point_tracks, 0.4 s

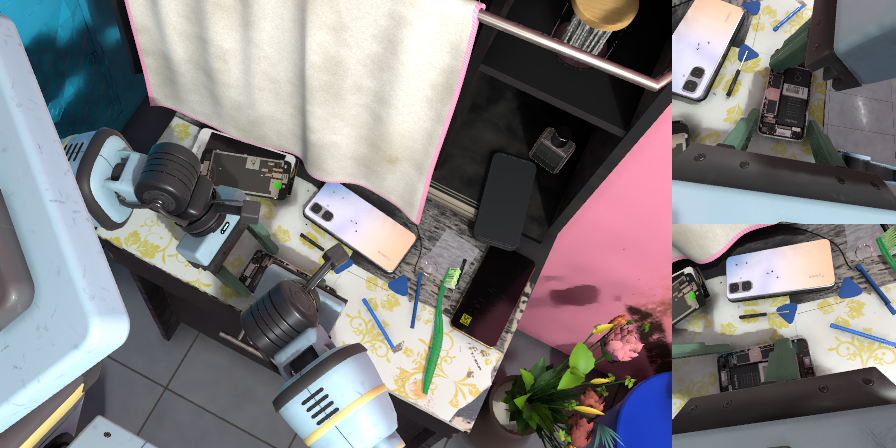R -28 87 1198, 19 -12 98, 87 47 -11, 0. L -116 62 1201, 47 58 67, -49 80 -34, 66. Camera 1163, 7 -37 -93
0: (295.8, 301.4, 1.081)
1: (309.2, 280.3, 1.199)
2: (321.4, 287.0, 1.197)
10: (206.7, 218.0, 1.121)
11: (238.4, 291.4, 1.186)
12: (270.1, 242.2, 1.216)

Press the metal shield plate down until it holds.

0: (297.7, 298.4, 1.068)
1: (305.2, 275.3, 1.188)
2: (328.6, 288.1, 1.183)
10: (206.8, 217.9, 1.121)
11: (235.0, 296.6, 1.183)
12: (273.4, 237.2, 1.219)
